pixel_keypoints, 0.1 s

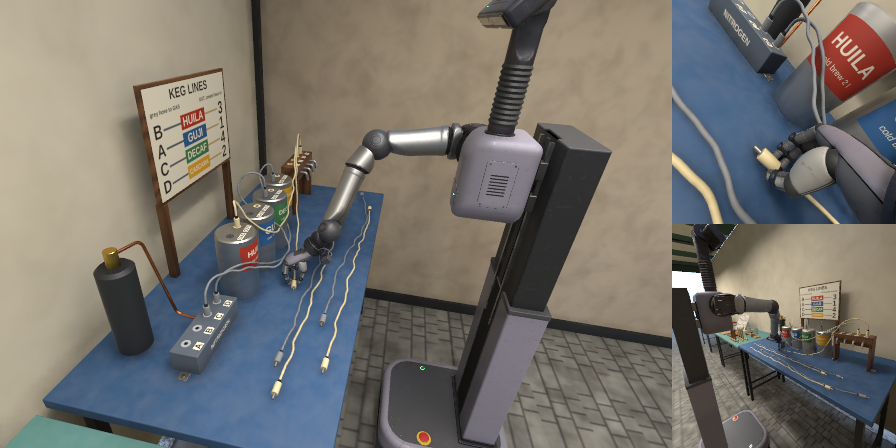R -131 177 1142, -9 91 40, -100 -7 -5, 9, tips 13 27 104, 20 50 105, 5 47 105, -8 34 49. Base. Camera 726, 5 -87 -48

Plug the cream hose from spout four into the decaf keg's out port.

R459528497461580497455580498t501514495i499494498m499493497r500500499 B500500500
